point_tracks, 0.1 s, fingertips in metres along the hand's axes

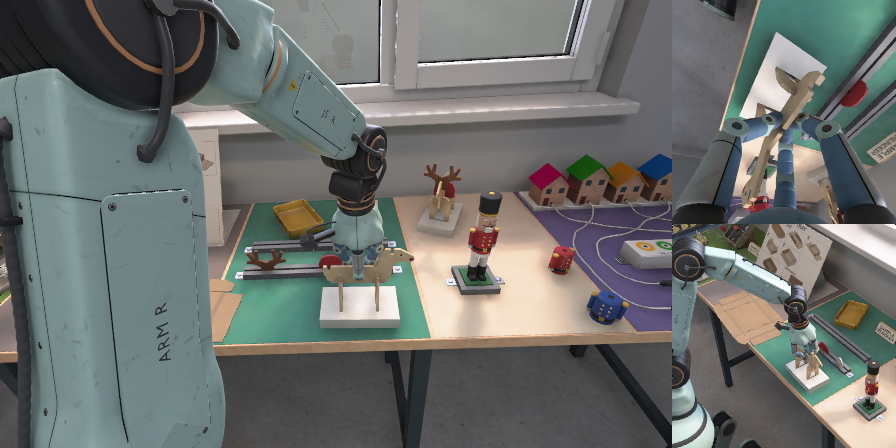R 42 86 673, 7 77 63, 3 -64 77, 0, tips 0 -10 146, 5 5 146, -5 5 145. Base. Camera 537, -5 -85 -53
0: (355.8, 218.8, 0.597)
1: (357.9, 273.1, 0.665)
2: (357.7, 265.2, 0.681)
3 thumb: (0.000, -0.010, 0.146)
4 index: (0.005, 0.005, 0.146)
5 middle: (-0.005, 0.005, 0.145)
base: (0.000, 0.000, 0.000)

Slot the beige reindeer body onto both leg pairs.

0: (355.8, 218.5, 0.606)
1: (358.0, 280.6, 0.656)
2: (357.7, 261.9, 0.696)
3 thumb: (0.000, 0.017, 0.128)
4 index: (-0.024, -0.013, 0.119)
5 middle: (0.022, -0.013, 0.119)
